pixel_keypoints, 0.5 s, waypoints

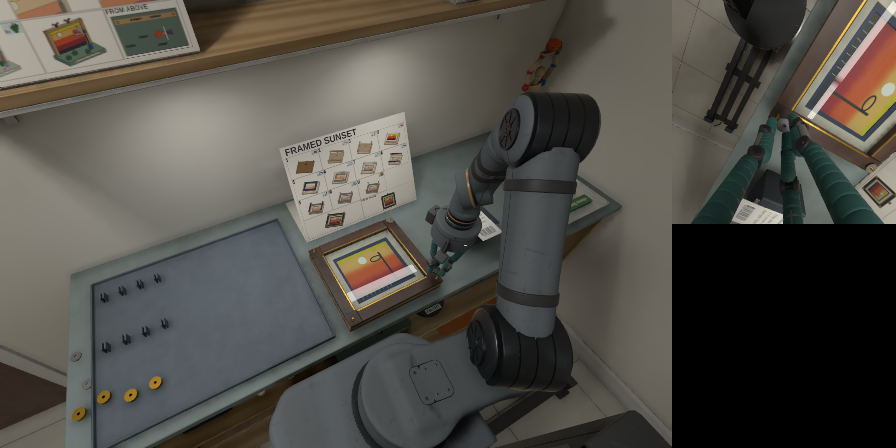R 272 117 868, -1 64 77, -98 14 -13, 22. Base. Head -26 50. Camera 824, 0 -64 -77

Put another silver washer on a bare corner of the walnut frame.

R616523510608561508597564510 B500500500 E500500
